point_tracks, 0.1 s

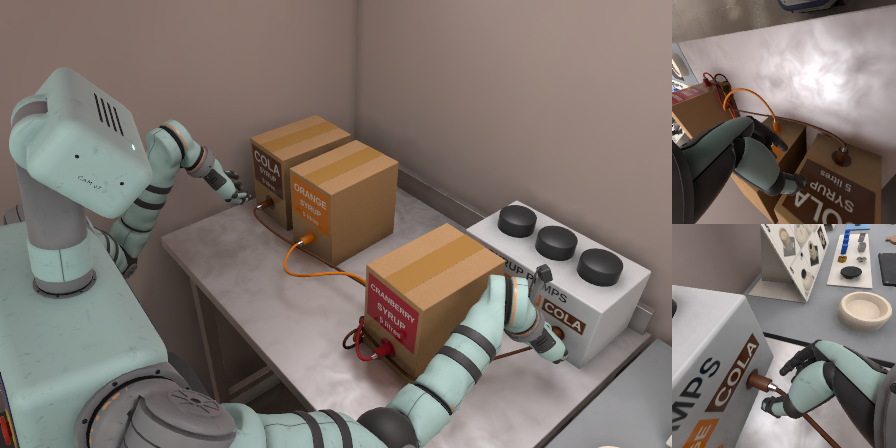R 379 209 1000, 29 12 95, 56 78 -28, 22, tips 13 15 105, 13 64 105, 5 36 63. L -208 -82 1223, 38 -8 92, -55 -82 15, 24, tips 13 -14 105, 13 -65 105, 5 -37 62. Base. Camera 828, 0 -80 -60
0: (551.0, 344.9, 0.886)
1: (538.2, 329.4, 1.006)
2: (554.0, 349.2, 0.994)
3: (0.013, 0.015, 0.105)
4: (0.013, 0.064, 0.105)
5: (0.005, 0.036, 0.063)
10: (208.1, 186.7, 1.112)
11: (234.9, 177.3, 1.226)
12: (245.5, 193.6, 1.220)
13: (0.013, -0.014, 0.105)
14: (0.013, -0.065, 0.105)
15: (0.005, -0.037, 0.062)
base: (0.000, 0.000, 0.000)

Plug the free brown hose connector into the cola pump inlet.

0: (561.4, 337.4, 0.854)
1: (539.6, 321.2, 0.975)
2: (555.3, 341.5, 0.967)
10: (207.9, 186.7, 1.112)
11: (234.8, 177.3, 1.226)
12: (245.4, 193.5, 1.219)
13: (0.014, -0.015, 0.104)
14: (0.013, -0.064, 0.105)
